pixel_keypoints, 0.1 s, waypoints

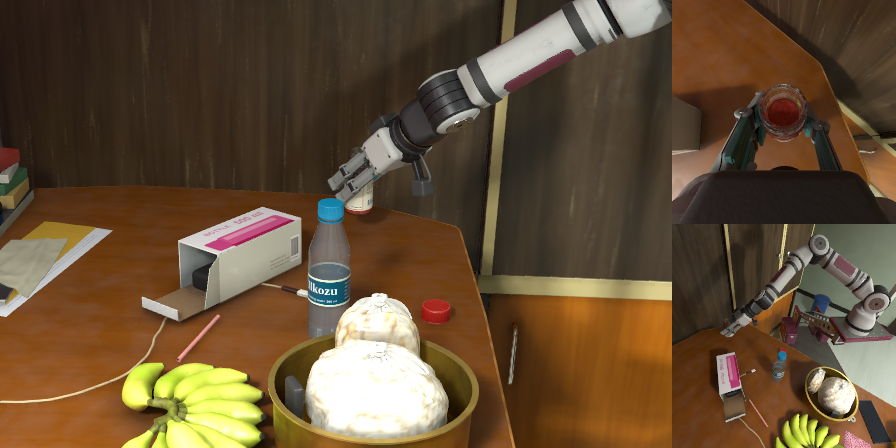R 29 -62 1568, -50 42 75, 74 -25 63, 40. Camera 632, 2 -92 -39

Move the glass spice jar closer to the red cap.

R590418446528482448554468448
